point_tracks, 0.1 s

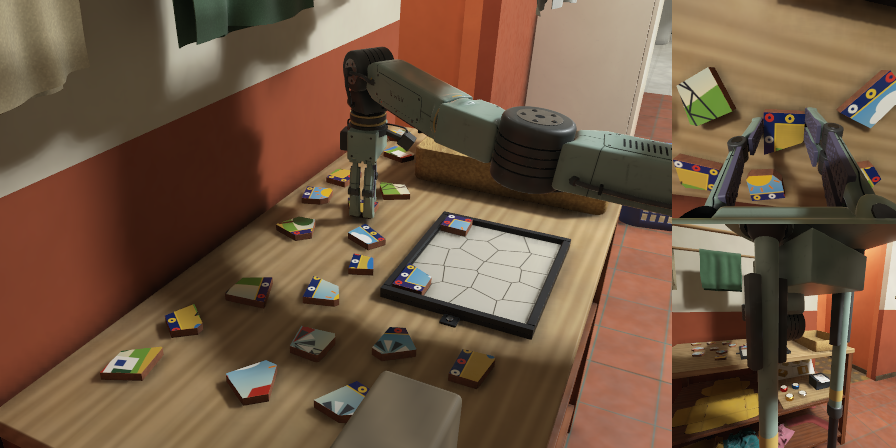R 56 -44 1229, 0 88 47, -30 45 -84, 50. Base. Camera 560, 0 -88 -47
0: (366.7, 138.4, 1.173)
1: (370.3, 191.7, 1.259)
2: (360.2, 207.5, 1.200)
base: (0.000, 0.000, 0.000)

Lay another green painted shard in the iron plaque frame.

0: (366.7, 136.5, 1.171)
1: (370.0, 190.5, 1.255)
2: (360.6, 205.2, 1.200)
